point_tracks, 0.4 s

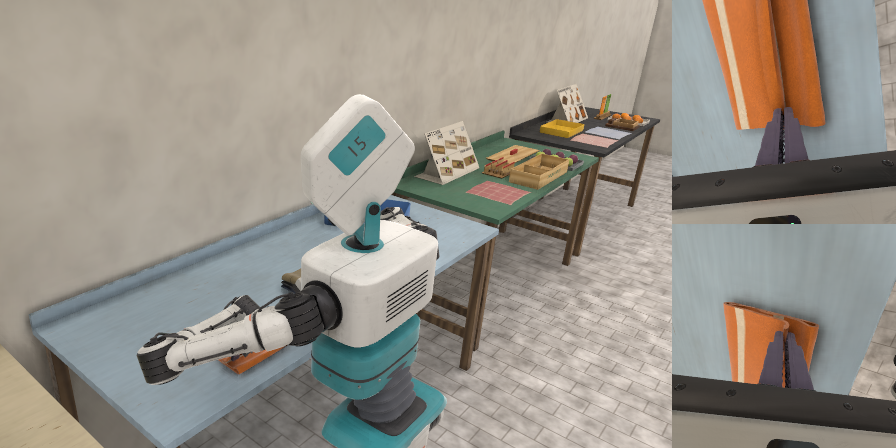R -136 321 1831, -45 70 56, 61 70 -37, 5. L -299 384 1678, -25 62 74, 61 70 -37, 3. Base. Camera 1880, 3 -91 -41
0: (308.4, 300.0, 1.764)
1: (290.3, 320.4, 1.835)
2: (294.8, 326.2, 1.826)
10: (238.1, 334.3, 1.588)
11: (235.2, 356.8, 1.673)
12: (230.9, 350.7, 1.682)
base: (0.000, 0.000, 0.000)

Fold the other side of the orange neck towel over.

0: (309.9, 298.3, 1.758)
1: (287.8, 314.4, 1.836)
2: (299.9, 329.7, 1.812)
10: (239.8, 333.0, 1.583)
11: (240.4, 361.3, 1.660)
12: (228.3, 344.6, 1.683)
